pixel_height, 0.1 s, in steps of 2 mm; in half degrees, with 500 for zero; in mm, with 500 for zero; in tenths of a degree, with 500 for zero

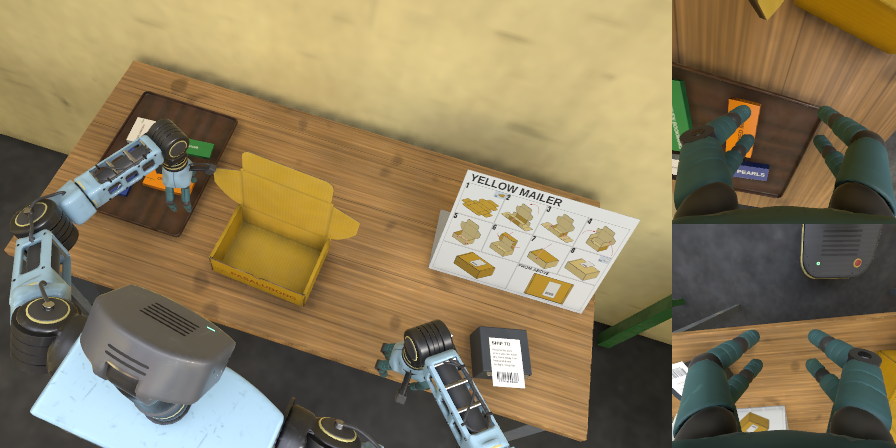R 256 1116 258, 0 100 0, -93 0 37, 50, tips 19 -33 131, 19 33 131, -19 33 131, -19 -33 131. L -263 1182 707, 0 100 0, 0 0 -100, 69, tips 18 43 132, 19 -42 131, -19 -43 132, -19 43 131. Base. Camera 2085, 9 88 47, 99 -10 0

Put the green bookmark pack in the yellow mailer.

R401370485500500500499t500500500i500500500m500499500r500500500 L183192452500500500501t500500500i500500500m500500500r500501500 B502504499
